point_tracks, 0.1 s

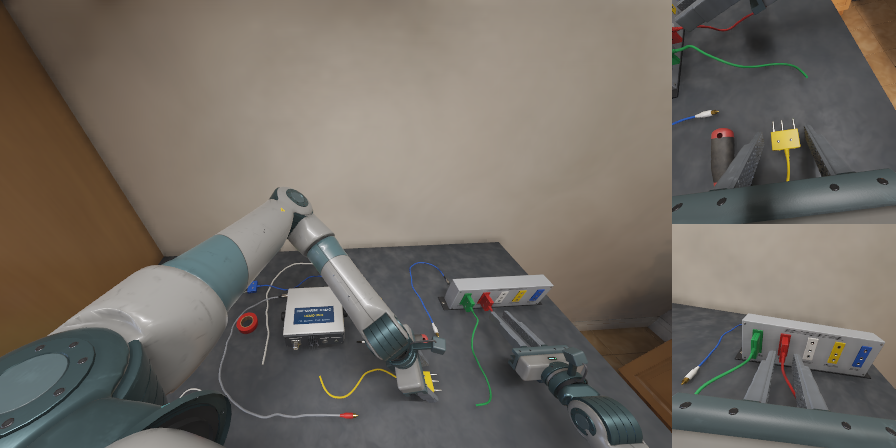R 468 265 665, -5 -35 93, 100 -4 4, 28. L 231 395 595, 52 68 51, -3 61 -79, 68. Base. Head 29 38. Camera 695, 0 -79 -61
0: (536.0, 353.2, 0.553)
1: (491.7, 316.8, 0.664)
2: (508.1, 315.8, 0.666)
10: (409.1, 360.4, 0.534)
11: (431.3, 399.4, 0.560)
12: (421.6, 359.9, 0.630)
base: (0.000, 0.000, 0.000)
head: (0.506, 0.655)

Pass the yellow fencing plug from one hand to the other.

10: (409.1, 360.1, 0.534)
11: (428.8, 389.3, 0.577)
12: (423.6, 367.9, 0.614)
